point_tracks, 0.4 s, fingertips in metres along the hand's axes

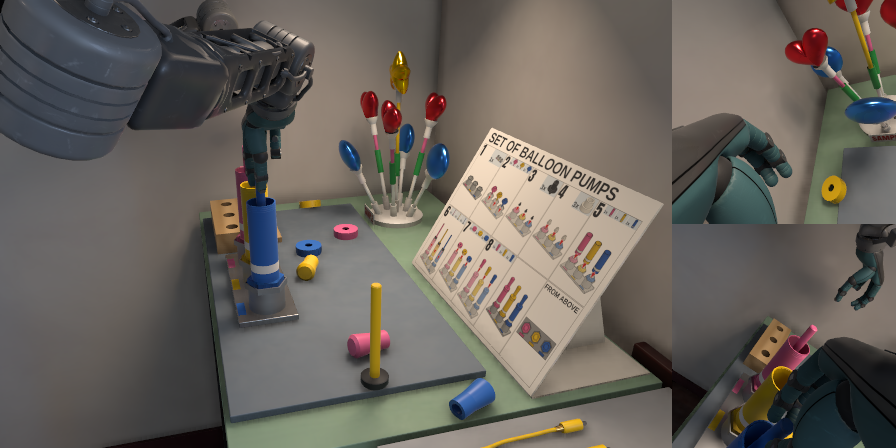R -117 -68 895, -2 91 40, -25 -40 88, 15, tips 14 30 124, 24 58 126, 6 62 125, -10 43 56. L -150 -237 1276, 1 93 38, -63 30 -72, 56, tips 15 -11 125, 23 -82 126, 6 -83 125, -10 -40 66. Base. Camera 1285, -1 -92 -38
0: (255.6, 99.9, 0.847)
1: (259.7, 182.5, 0.880)
2: (256.6, 174.8, 0.911)
3 thumb: (0.014, 0.030, 0.124)
4 index: (0.024, 0.058, 0.126)
5 middle: (0.006, 0.062, 0.125)
6 ring: (-0.010, 0.043, 0.056)
10: (262.8, 56.8, 1.231)
11: (253.2, 116.9, 1.249)
12: (278.2, 110.9, 1.304)
13 thumb: (0.015, -0.011, 0.125)
14 index: (0.023, -0.082, 0.126)
15 middle: (0.006, -0.083, 0.125)
16 ring: (-0.010, -0.040, 0.066)
base: (0.000, 0.000, 0.000)

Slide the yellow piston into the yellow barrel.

0: (255.6, 100.0, 0.847)
1: (260.3, 183.9, 0.874)
2: (256.1, 173.6, 0.916)
3 thumb: (0.014, 0.026, 0.124)
4 index: (0.024, 0.068, 0.125)
5 middle: (0.006, 0.068, 0.125)
6 ring: (-0.010, 0.041, 0.065)
10: (262.8, 56.8, 1.231)
11: (253.2, 116.8, 1.249)
12: (278.3, 110.9, 1.304)
14 index: (0.023, -0.082, 0.125)
16 ring: (-0.010, -0.040, 0.065)
